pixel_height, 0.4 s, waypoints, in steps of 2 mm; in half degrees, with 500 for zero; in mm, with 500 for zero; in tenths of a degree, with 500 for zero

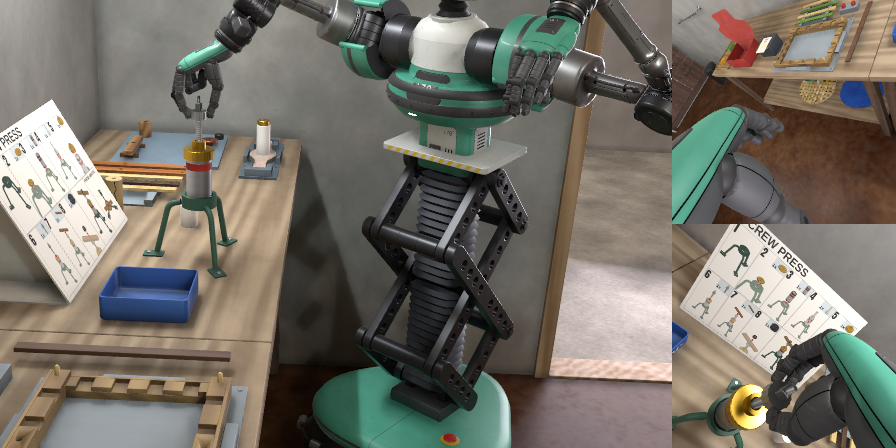R -243 373 1565, 1 100 -2, -100 0 -5, 23, tips 13 25 124, 24 63 125, 6 62 126, -10 42 56, -22 42 51. L 322 274 1327, 0 100 0, 65 0 76, 96, tips 15 12 123, 21 -106 124, 4 -106 125, -13 -107 122, -28 -104 102. Base. Camera 1472, 2 35 94, 100 -5 0

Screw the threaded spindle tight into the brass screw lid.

R198110549501598500485t505513497i499494498m500492497r500501499l501499501 L528101599500500500500 B500500500
